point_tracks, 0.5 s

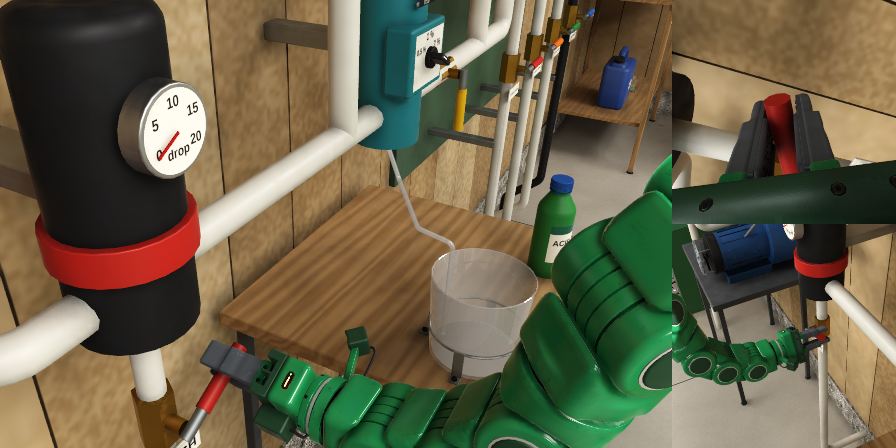R -130 155 729, -87 -27 43, 22 56 80, 21. Camera 691, 1 -86 -51
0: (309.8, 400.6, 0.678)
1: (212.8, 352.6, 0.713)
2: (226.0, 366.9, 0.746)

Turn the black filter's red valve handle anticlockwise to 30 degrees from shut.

0: (313.5, 412.4, 0.698)
1: (223.9, 366.5, 0.743)
2: (227.0, 377.8, 0.755)
